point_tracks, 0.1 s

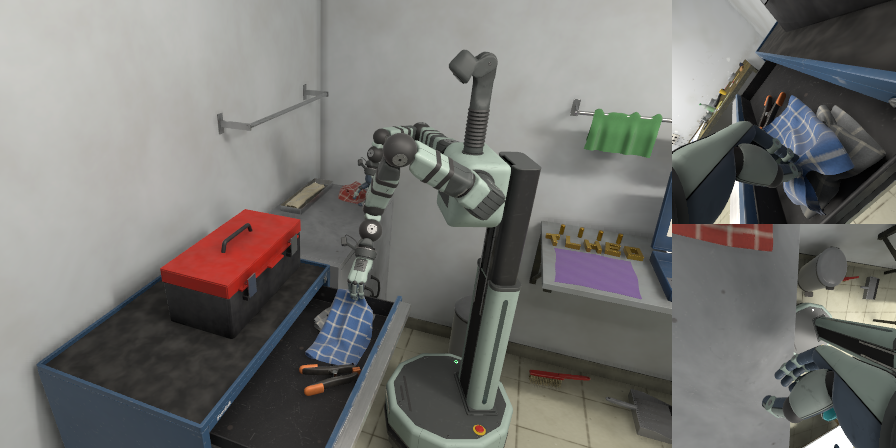R 92 -97 1882, -73 68 -7, 63 70 32, 24, tips 13 21 104, 18 57 105, 3 58 105, -11 58 102. L 56 214 1371, -1 90 44, 35 -41 84, 0, tips 13 -29 106, 19 -41 105, 5 -43 107, -10 -38 102. Base. Camera 1734, 2 -90 -44
0: (378.1, 179.9, 1.891)
1: (353.9, 195.7, 1.875)
2: (360.5, 203.4, 1.889)
3: (0.013, 0.021, 0.104)
4: (0.018, 0.057, 0.105)
5: (0.003, 0.058, 0.105)
6: (-0.011, 0.058, 0.102)
10: (354.9, 260.0, 1.317)
11: (354.8, 292.5, 1.379)
12: (352.7, 296.1, 1.362)
13: (0.013, -0.029, 0.106)
14: (0.019, -0.041, 0.105)
15: (0.005, -0.043, 0.107)
16: (-0.010, -0.038, 0.102)
base: (0.000, 0.000, 0.000)

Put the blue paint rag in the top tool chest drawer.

0: (378.1, 179.9, 1.890)
1: (353.9, 195.6, 1.874)
2: (360.6, 203.5, 1.889)
4: (0.018, 0.058, 0.105)
5: (0.003, 0.057, 0.105)
6: (-0.010, 0.058, 0.102)
10: (354.0, 259.9, 1.309)
11: (354.2, 292.0, 1.373)
12: (352.1, 295.8, 1.356)
13: (0.016, -0.056, 0.095)
14: (0.016, -0.029, 0.100)
15: (0.004, -0.034, 0.102)
